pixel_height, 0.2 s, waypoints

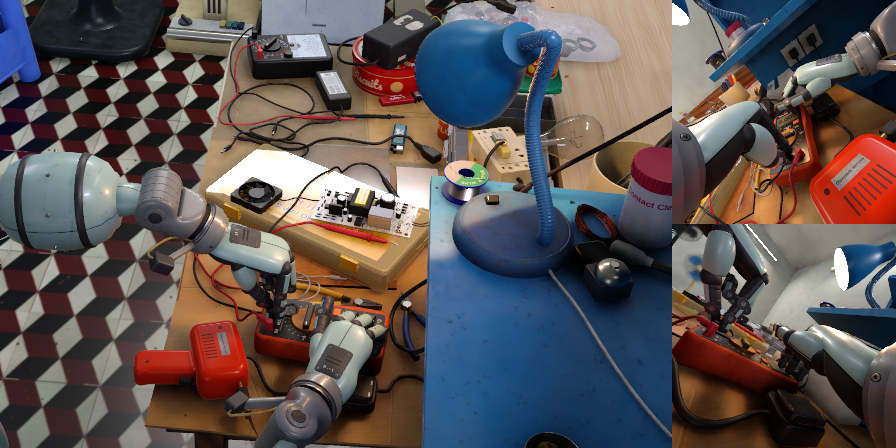R 81 993 983, 31 69 65, 34 -72 61, 0, tips 62 93 85, 23 62 118, 6 62 123, -13 58 118. L -22 972 1033, 24 97 1, -97 24 -1, 0, tips 6 -39 124, 19 -49 125, 7 -45 63, -11 -43 56. Camera 1029, 4 62 78, 100 -6 0

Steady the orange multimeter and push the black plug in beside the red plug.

R353352032499500501501i500500500m500497499r500498499 L275310052500500501500t513481494i501516493m500500500r500500499
